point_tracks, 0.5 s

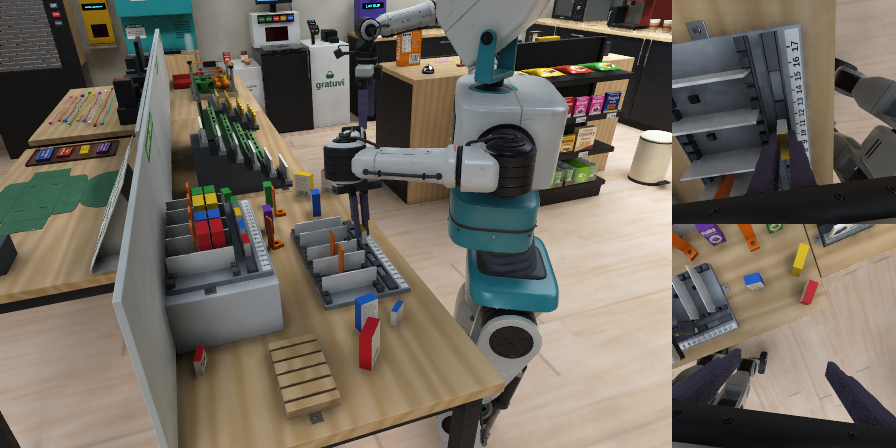R 95 -329 1441, 3 87 49, 22 -48 85, 128. L 72 21 1290, 11 96 25, 95 -17 25, 13. Base. Camera 706, -3 -87 -49
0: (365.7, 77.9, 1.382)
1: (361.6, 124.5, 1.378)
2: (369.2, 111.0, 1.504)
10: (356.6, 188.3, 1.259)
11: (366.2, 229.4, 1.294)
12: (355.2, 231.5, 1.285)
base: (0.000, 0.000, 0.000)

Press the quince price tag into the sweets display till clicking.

0: (365.8, 78.0, 1.382)
1: (361.6, 124.5, 1.378)
2: (369.2, 111.0, 1.504)
10: (357.1, 194.8, 1.269)
11: (364.3, 236.0, 1.302)
12: (357.6, 237.2, 1.297)
